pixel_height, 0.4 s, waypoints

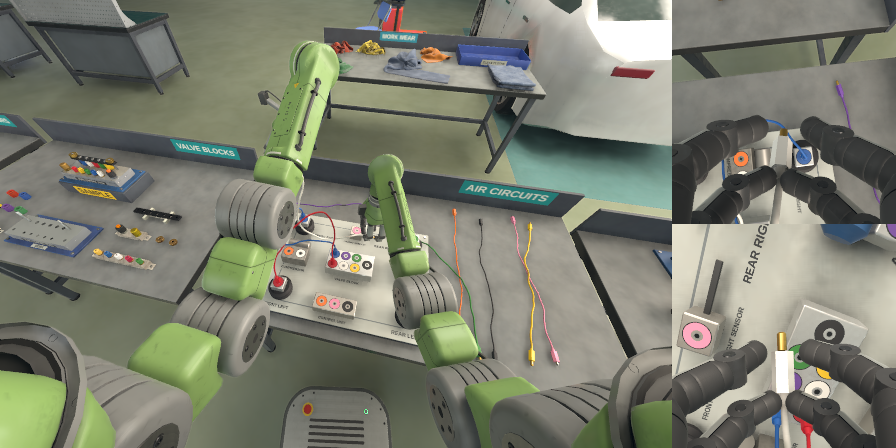R 110 638 473, -5 100 -1, 17 0 -99, 19, tips 18 -18 147, 18 18 147, -18 8 146, -18 -10 146. L -154 398 570, -45 88 17, 36 0 93, 19, tips 18 17 147, 18 -18 147, -18 -12 147, -18 5 144. Base. Camera 808, 0 78 63, 100 0 0

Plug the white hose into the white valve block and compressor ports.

R362240157498511522501t500500500i500500500m500490496r500511495 L293118497506516512499t500500500i500500500m500514494r500484492 B500500500
